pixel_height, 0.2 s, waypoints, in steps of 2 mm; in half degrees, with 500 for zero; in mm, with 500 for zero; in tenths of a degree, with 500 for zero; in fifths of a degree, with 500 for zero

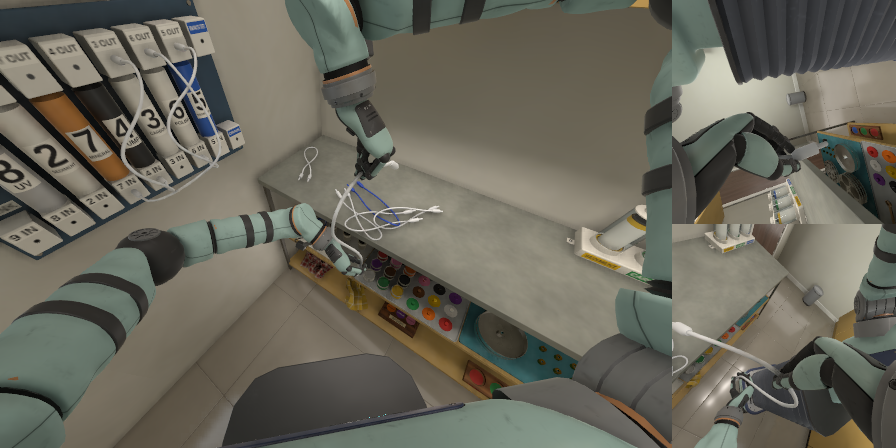R 42 225 302, -17 96 23, 70 28 -65, 0, tips 11 38 105, 14 44 106, 5 38 53. L 66 531 305, 73 64 22, -34 6 94, 7, tips 13 -28 105, 18 -49 105, 3 -46 106. Base. Head -8 48. Camera 1491, 0 76 65, 100 0 0

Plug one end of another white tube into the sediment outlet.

R360171633500499500501t505530485i506471484m500499500 L359264481501501500498t500500500i500500500m500506499 B500500500 E500500
